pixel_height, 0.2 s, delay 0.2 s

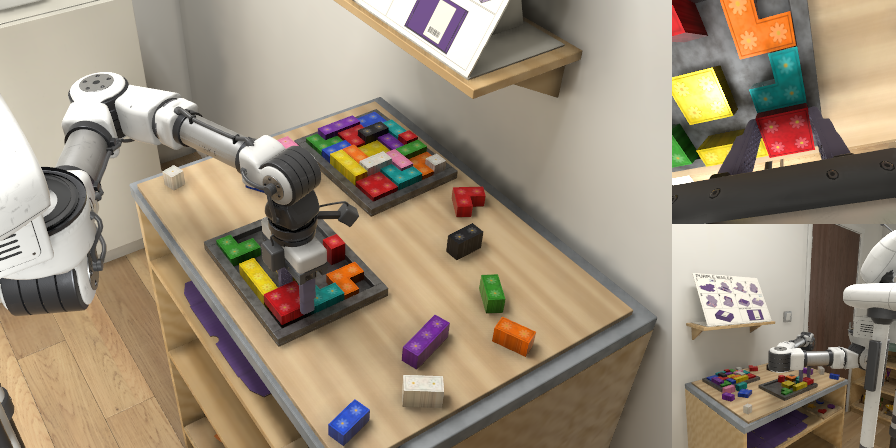R -60 894 875, 0 100 0, 54 -1 -84, 54. Base. Camera 953, 0 65 76, 100 0 0

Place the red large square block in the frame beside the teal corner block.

R296296049500500500489 B500500500
